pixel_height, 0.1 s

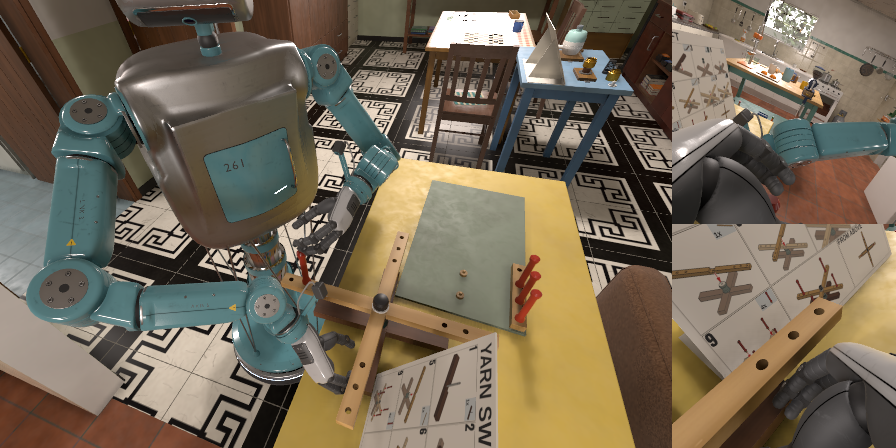R 4 638 279, 65 69 32, 8 35 -93, 39, tips 15 20 124, 21 74 125, 4 74 125. L -92 458 455, -90 41 -15, -17 0 99, 39, tips 15 -19 125, 21 -74 126, 4 -74 125. Base. Camera 678, -3 69 72, 100 4 0

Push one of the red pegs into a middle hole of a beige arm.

R350359035501500501504t500500500i499509501m500500500 L298233220500500500501t500501500i500500500m500500500 B500500500
